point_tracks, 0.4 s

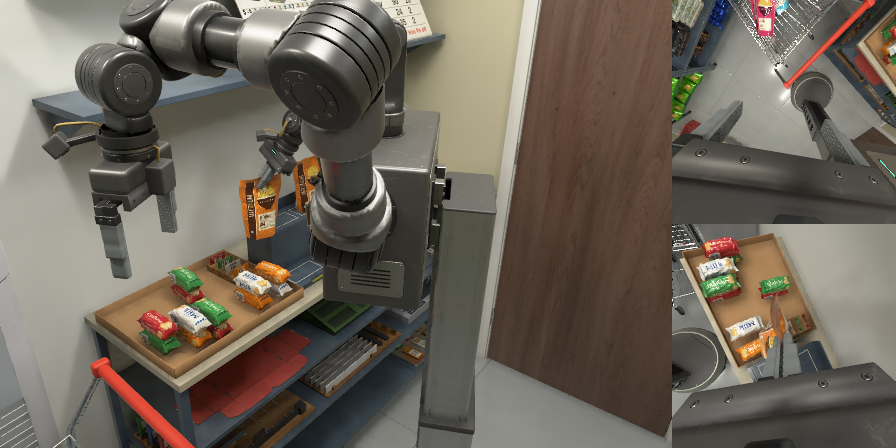R -215 -115 1615, -56 75 34, -56 -65 52, 2. L -241 26 723, 0 89 45, 21 -44 87, 110. Base. Camera 1822, 0 -89 -45
0: (281.7, 148.8, 1.574)
1: (261.2, 184.9, 1.609)
2: (257.4, 180.1, 1.621)
10: (130.5, 153.7, 0.669)
11: (169.3, 220.9, 0.780)
12: (118.0, 269.2, 0.666)
base: (0.000, 0.000, 0.000)

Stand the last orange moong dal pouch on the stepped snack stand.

0: (296.3, 138.0, 1.671)
1: (275.9, 172.6, 1.698)
2: (271.6, 168.6, 1.705)
10: (130.0, 154.2, 0.668)
11: (168.9, 221.4, 0.779)
12: (117.5, 269.8, 0.665)
